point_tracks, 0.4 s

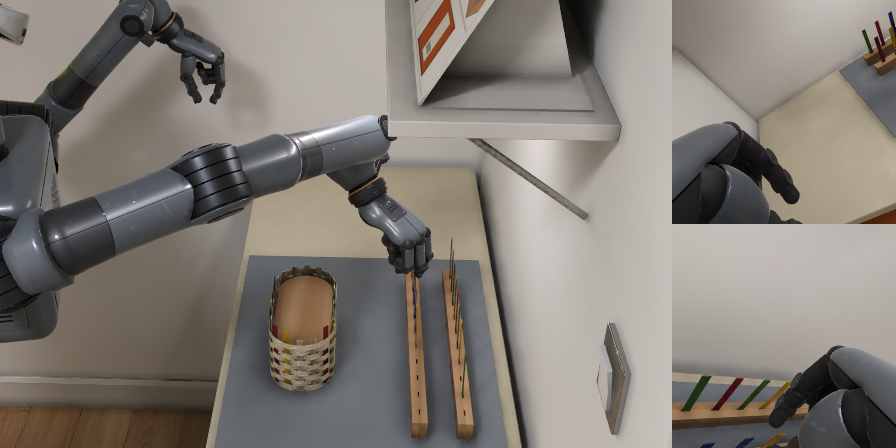R 118 74 1664, 7 84 53, 77 29 -57, 6, tips 17 31 123, 25 62 125, 6 44 75, -13 40 67. L -254 -251 1968, 0 84 54, -99 9 -14, 5, tips 17 -32 124, 25 -61 125, 6 -44 75, -13 -40 67. Base. Camera 1134, 0 -84 -54
0: (404.2, 205.8, 1.600)
1: (400.7, 265.5, 1.671)
2: (413.3, 270.4, 1.656)
3: (0.017, 0.031, 0.123)
4: (0.025, 0.062, 0.125)
5: (0.006, 0.044, 0.075)
6: (-0.013, 0.040, 0.067)
10: (200.4, 36.2, 1.903)
11: (198.2, 94.6, 1.966)
12: (210.8, 93.8, 1.970)
13: (0.017, -0.032, 0.124)
14: (0.025, -0.061, 0.125)
15: (0.006, -0.044, 0.075)
16: (-0.013, -0.040, 0.067)
base: (0.000, 0.000, 0.000)

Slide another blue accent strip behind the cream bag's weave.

0: (411.8, 222.6, 1.618)
1: (408.0, 280.9, 1.689)
2: (420.7, 286.0, 1.674)
6: (-0.013, 0.040, 0.066)
10: (200.4, 36.2, 1.903)
11: (198.3, 94.7, 1.966)
12: (210.8, 93.8, 1.970)
14: (0.025, -0.062, 0.125)
16: (-0.013, -0.040, 0.066)
